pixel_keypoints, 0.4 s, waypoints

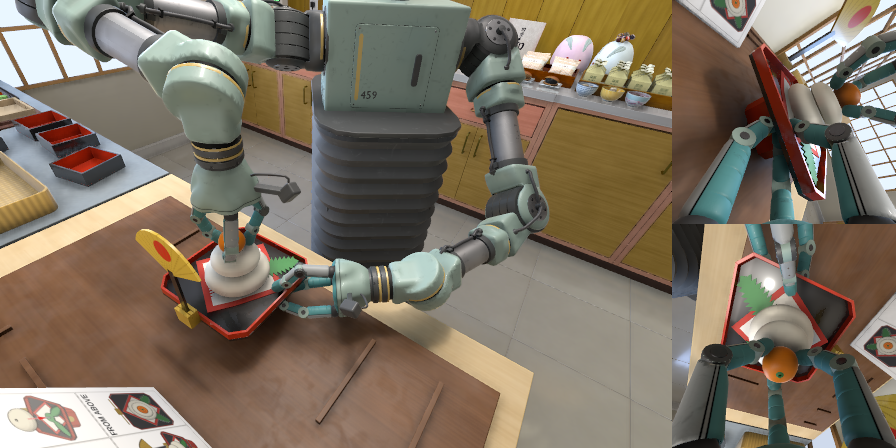R -154 34 514, -6 77 63, -64 46 -62, 34, tips 0 -22 144, 6 19 143, -33 4 144. L -93 112 552, -100 8 2, -7 -77 -64, 1, tips 0 11 143, 8 -4 149, 0 -5 144. Base. Camera 515, 5 -77 -63

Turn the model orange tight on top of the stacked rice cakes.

R390448536409533524394556531t500531482i476470472m550486471 L514592498439582476446617520t500476484i459523458m527521469 B500500500
